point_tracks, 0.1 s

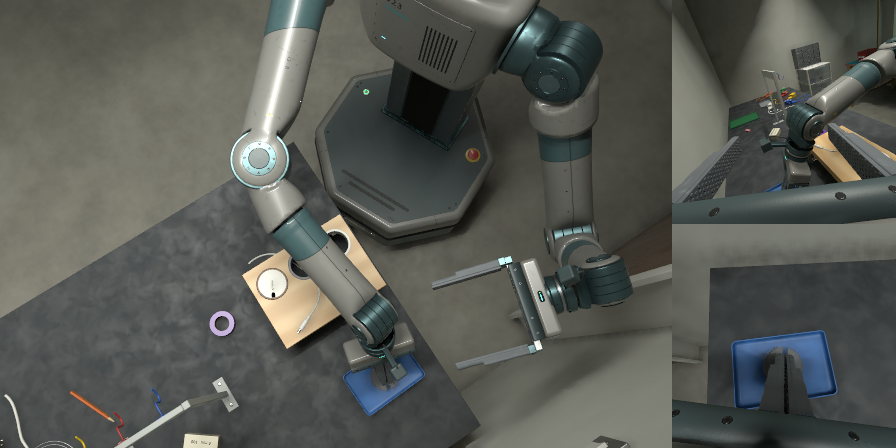R 103 320 1294, 15 60 79, -95 32 -6, 2. L 193 168 1042, -94 30 16, -24 -92 32, 128. Base. Camera 1365, -1 -22 -98
0: (379.2, 351.4, 1.200)
1: (389.3, 374.5, 1.295)
2: (379.5, 378.0, 1.294)
10: (520.2, 303.0, 1.023)
11: (437.0, 281.3, 1.066)
12: (463.1, 366.5, 1.019)
base: (0.000, 0.000, 0.000)

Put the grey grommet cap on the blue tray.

0: (378.8, 351.6, 1.205)
1: (388.5, 374.8, 1.300)
2: (379.6, 377.9, 1.299)
10: (520.2, 303.1, 1.023)
11: (437.0, 281.3, 1.066)
12: (463.1, 366.5, 1.019)
base: (0.000, 0.000, 0.001)
